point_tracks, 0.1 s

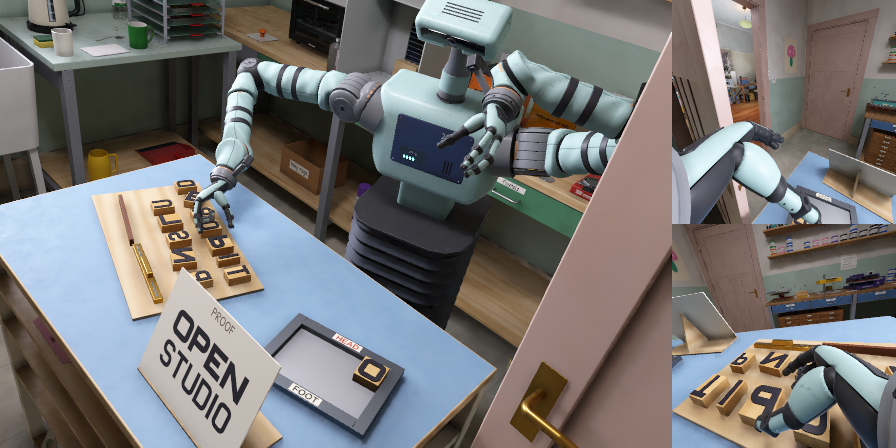R -275 5 1228, 30 93 -22, -86 16 -48, 39, tips 13 4 105, 12 75 105, 6 37 63. L 193 -112 878, -79 60 13, -23 -48 85, 81, tips 13 10 103, 18 -89 104, 3 -89 105. Base. Camera 771, 15 -82 -55
0: (201.6, 177.5, 1.254)
1: (226.8, 223.2, 1.242)
2: (201.5, 227.5, 1.213)
3: (0.013, 0.004, 0.105)
4: (0.012, 0.075, 0.105)
5: (0.006, 0.037, 0.063)
10: (514.6, 107.9, 0.863)
11: (441.3, 143.3, 0.921)
12: (466.9, 166.4, 0.836)
13: (0.013, 0.010, 0.103)
14: (0.018, -0.089, 0.104)
15: (0.003, -0.089, 0.105)
base: (0.000, 0.000, 0.000)

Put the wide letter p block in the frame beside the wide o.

0: (204.2, 185.8, 1.251)
1: (229.3, 231.8, 1.237)
2: (204.0, 236.2, 1.209)
4: (0.013, 0.074, 0.105)
5: (0.006, 0.036, 0.063)
10: (514.3, 108.1, 0.862)
11: (441.0, 143.5, 0.921)
12: (466.7, 166.6, 0.835)
